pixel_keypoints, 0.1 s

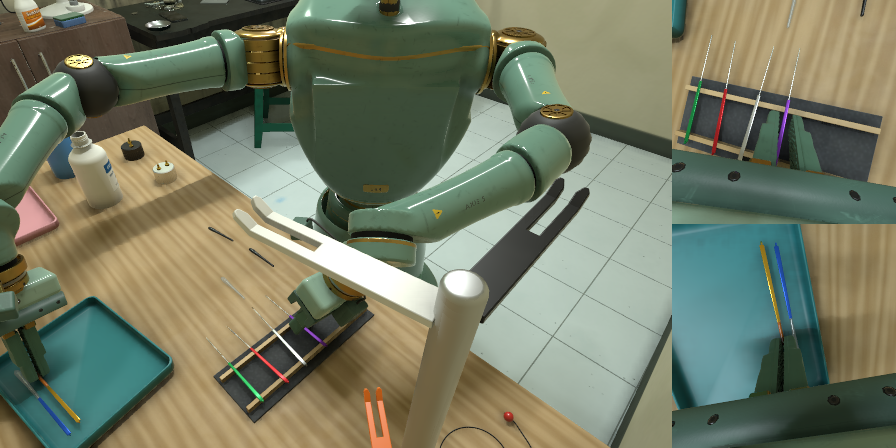R -395 189 560, 8 92 39, -57 36 -73, 3. L -47 141 620, -48 59 65, 66 -25 71, 13. Camera 534, 0 -76 -65

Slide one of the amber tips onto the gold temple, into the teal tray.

R168601510210710506195723513 L507579500
